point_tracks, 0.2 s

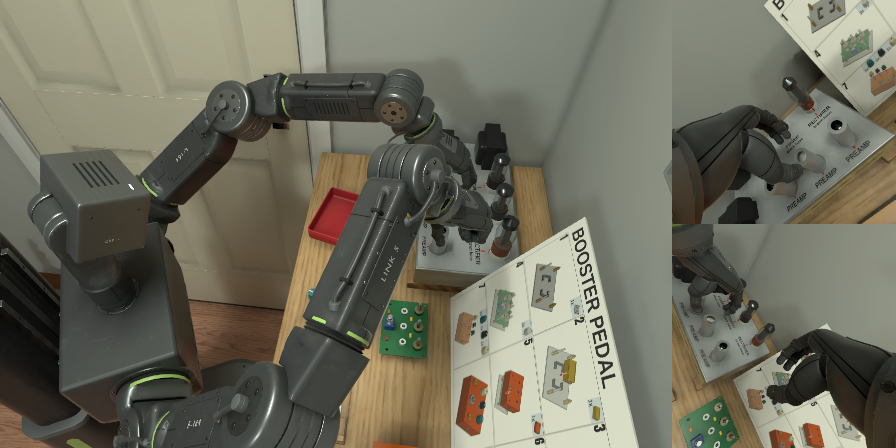R 172 18 706, 3 63 78, 94 -28 18, 30, tips 13 18 105, 20 60 105, 5 60 105, -9 34 56, -18 33 50. L 197 -64 873, 4 62 78, -98 -15 16, 37, tips 13 -14 105, 20 -64 106, 5 -64 105, -9 -34 55, -18 -33 50. Base. Camera 809, -4 -62 -78
0: (467.9, 177.6, 0.612)
1: (437.7, 239.8, 0.701)
2: (468.3, 230.3, 0.710)
3: (0.013, 0.018, 0.105)
4: (0.020, 0.060, 0.105)
5: (0.005, 0.060, 0.105)
6: (-0.009, 0.034, 0.056)
7: (-0.018, 0.033, 0.050)
10: (454.6, 136.9, 0.779)
11: (428.3, 185.3, 0.878)
12: (460.2, 189.6, 0.869)
13: (0.013, -0.014, 0.105)
14: (0.020, -0.064, 0.106)
15: (0.005, -0.064, 0.105)
16: (-0.009, -0.034, 0.055)
17: (-0.018, -0.033, 0.050)
base: (0.000, 0.000, 0.000)

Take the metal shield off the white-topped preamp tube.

0: (467.8, 177.5, 0.612)
1: (437.5, 239.8, 0.701)
2: (468.3, 230.2, 0.710)
6: (-0.009, 0.034, 0.055)
7: (-0.018, 0.032, 0.050)
10: (453.4, 142.7, 0.788)
11: (427.5, 190.1, 0.886)
12: (459.0, 194.4, 0.877)
14: (0.020, -0.063, 0.105)
15: (0.005, -0.063, 0.105)
17: (-0.017, -0.033, 0.050)
